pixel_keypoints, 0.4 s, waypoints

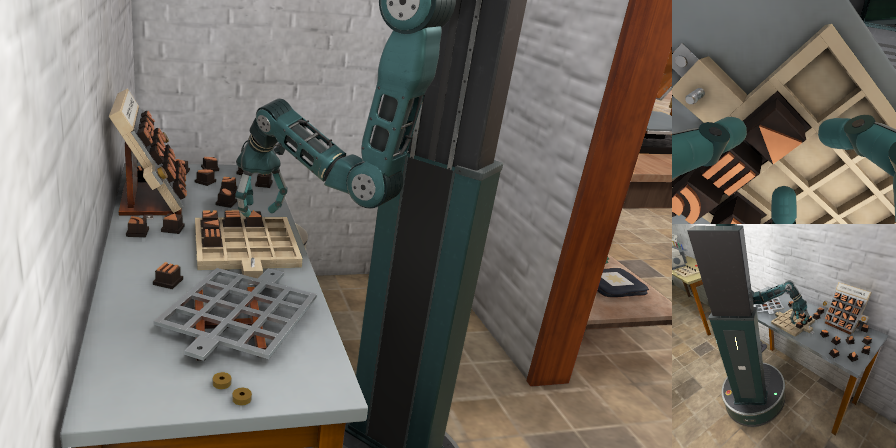R -187 -42 1449, -10 91 41, 52 39 -76, 56, tips 0 -37 152, 30 18 152, -32 18 152. Base. Camera 637, 9 -91 -41

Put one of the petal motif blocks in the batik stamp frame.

R454407458442473462459493457t500499501i503502500m498501501 B500500500
